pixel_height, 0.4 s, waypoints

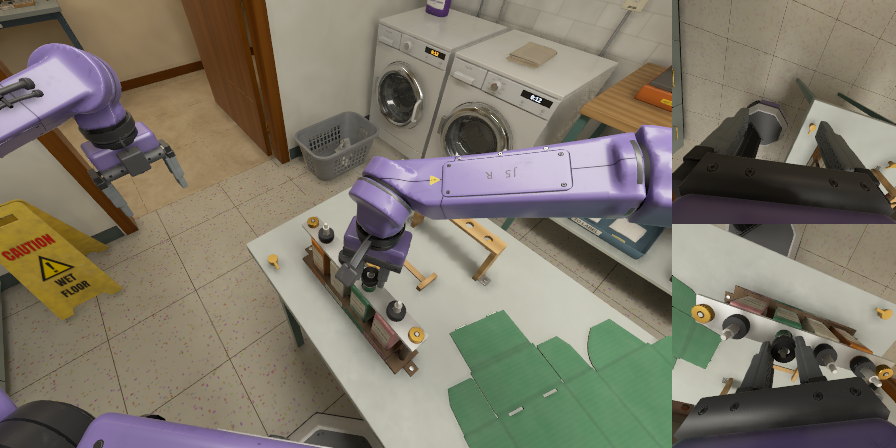R 63 471 260, 0 100 0, -92 0 38, 32. L -342 393 388, -1 100 0, 71 1 71, 94. Base. Camera 650, 0 78 62, 100 0 0

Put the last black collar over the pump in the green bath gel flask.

R370275176500474500490 L153192257500501500500 B500500500
